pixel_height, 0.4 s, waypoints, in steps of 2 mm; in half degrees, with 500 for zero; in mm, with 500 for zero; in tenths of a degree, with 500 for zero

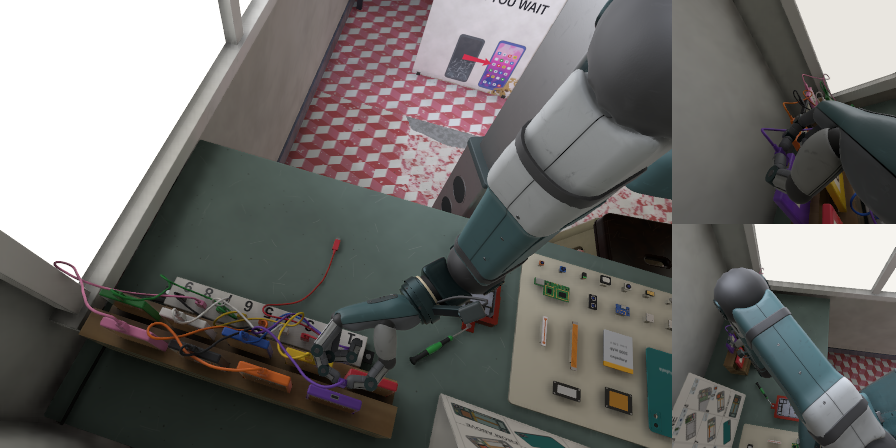R 46 565 56, -34 34 -88, -93 -1 36, 1, tips 20 34 106, 21 56 108, 6 45 63. Base. Camera 1599, 7 89 45, 100 -7 0

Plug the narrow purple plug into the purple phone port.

R332399512502497499499t502512493i500489494m500500500
